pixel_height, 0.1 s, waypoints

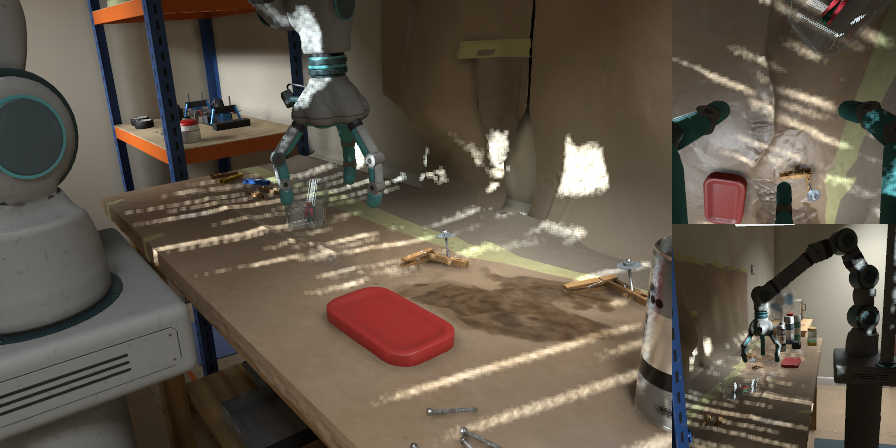R -17 251 902, 0 100 1, 97 0 24, 142, tips 0 -81 179, 70 41 179, -70 41 179. Camera 358, -2 33 95, 100 7 0

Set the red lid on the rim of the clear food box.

R340192107499496500501t500499500i500500500m500500500
